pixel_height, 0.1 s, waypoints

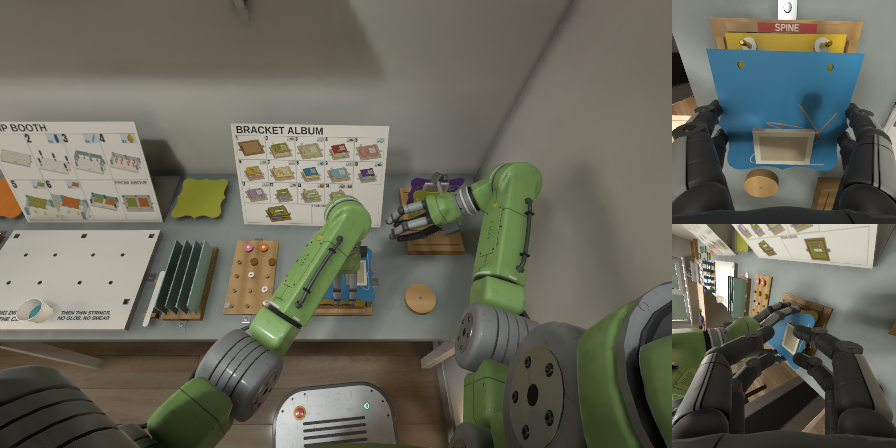R 143 609 380, -76 65 0, 63 74 24, 20, tips 19 -18 146, 18 18 146, -18 18 146, -18 -18 147. L 21 732 323, 0 100 0, 0 0 100, 126, tips 18 74 146, 18 -74 146, -18 -74 146, -18 74 146. Base. Head -5 57. Camera 799, 0 84 54, 100 0 0

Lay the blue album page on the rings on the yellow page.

R396228190500500501500t500500500i500500500m500501500r500499500 L338273063500500500490t500490503i500512504m500516505r500485504 B500500500
